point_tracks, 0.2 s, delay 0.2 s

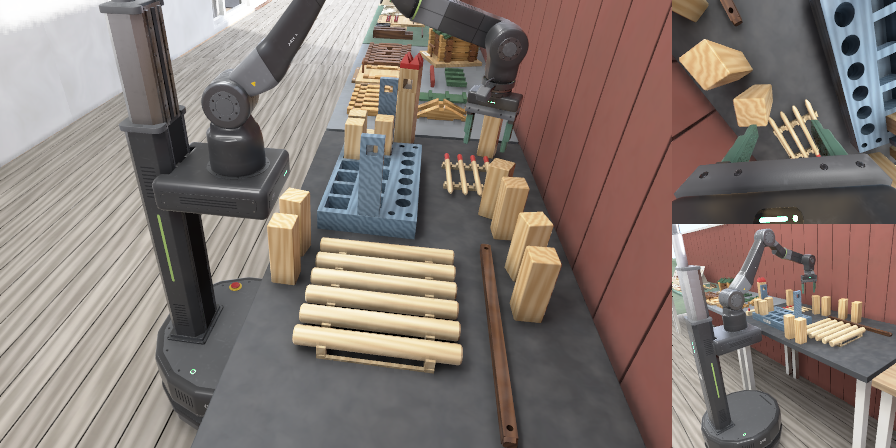R 352 -193 1118, -1 80 60, -86 -31 40, 76. Base. Camera 1454, 1 -83 -56
0: (495.1, 91.6, 1.047)
1: (504.8, 145.8, 1.099)
2: (464.6, 136.2, 1.137)
base: (0.000, 0.000, 0.000)

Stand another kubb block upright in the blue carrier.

0: (516.2, 97.6, 1.022)
1: (525.4, 154.1, 1.067)
2: (484.0, 143.6, 1.111)
